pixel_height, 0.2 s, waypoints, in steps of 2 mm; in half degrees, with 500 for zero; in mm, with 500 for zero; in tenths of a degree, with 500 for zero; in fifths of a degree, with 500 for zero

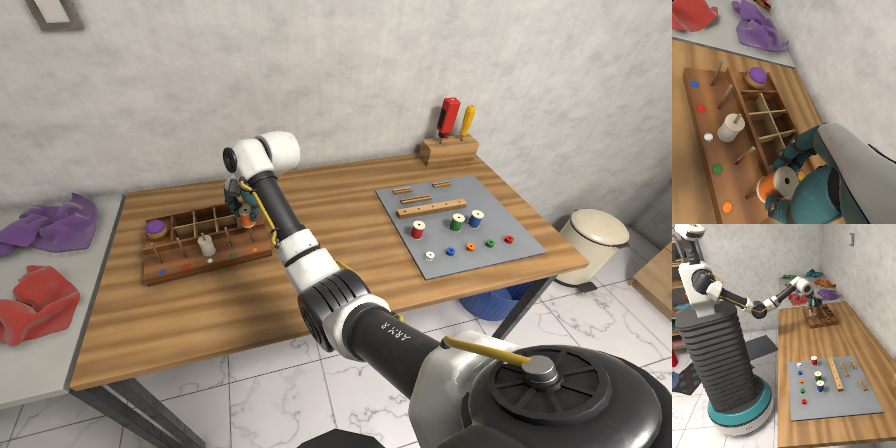R -204 527 569, -1 100 0, -87 -1 50, 25, tips 16 27 124, 24 67 125, 6 67 125, -11 43 56, -22 41 52. Base. Head -37 43. Camera 1452, 1 70 71, 100 -2 0

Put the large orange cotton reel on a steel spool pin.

R246215459500500500485t500506499i500498500m500496499r500500500l500500501 B500500500 E501500
